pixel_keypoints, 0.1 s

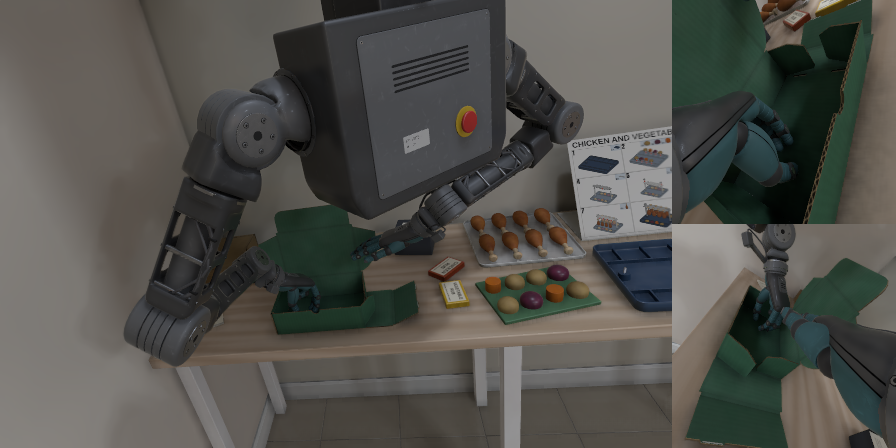R 141 117 1032, -2 87 49, -95 -17 27, 30, tips 55 104 74, 27 144 97, 4 154 102, -18 144 97. L -79 235 1103, 18 89 42, -76 40 -51, 23, tips 15 -28 124, 23 -66 125, 6 -66 125, -10 -40 67. Base. Camera 680, -18 -89 -42

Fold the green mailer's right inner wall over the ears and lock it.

R558506500t499500500i500500500m500500500r500500500 L461578505464640503478626506t500499500i500499500m500499500r500500500 B500500500
